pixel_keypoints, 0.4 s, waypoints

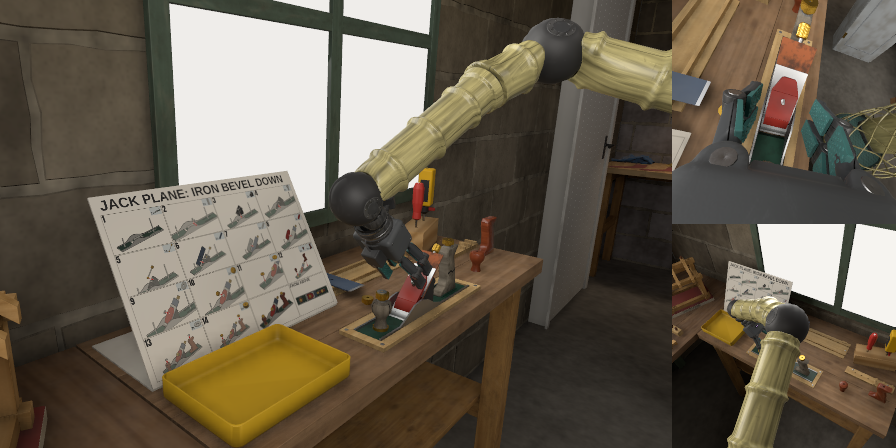R 134 88 947, 44 55 71, 76 18 -62, 63. Base. Camera 426, 3 -97 -26

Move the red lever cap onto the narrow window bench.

R546521507552563505587577509 B500500500
